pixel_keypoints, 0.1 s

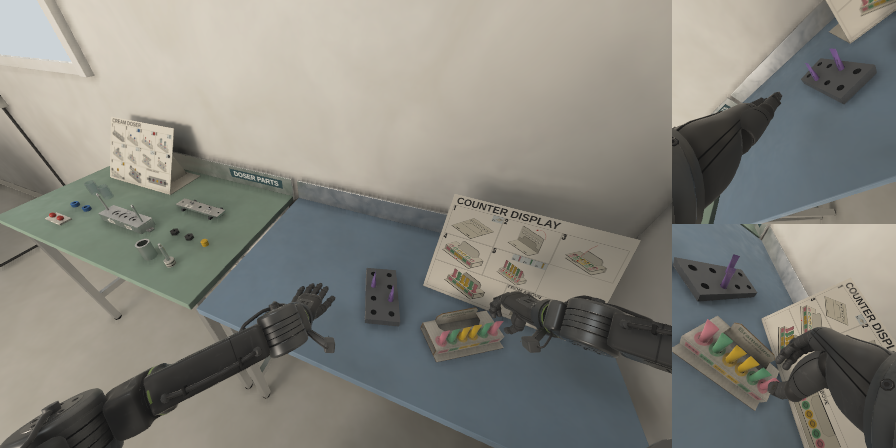R 381 223 597, 7 72 69, -19 -67 71, 25, tips 12 20 105, 20 58 105, 6 57 105, -8 34 55, -18 33 50. L -51 232 622, 2 70 71, -22 70 -68, 25, tips 46 -87 62, 23 -121 81, 4 -129 86, -15 -122 82, -33 -103 71. Base. Camera 693, 0 -76 -65

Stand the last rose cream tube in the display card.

R725598479700655481684624488t500500500i500500500m500500500r500500501l500500500 L473605501475655505479632497t500500500i500500500m500500500r500500500l500500500 B500500500
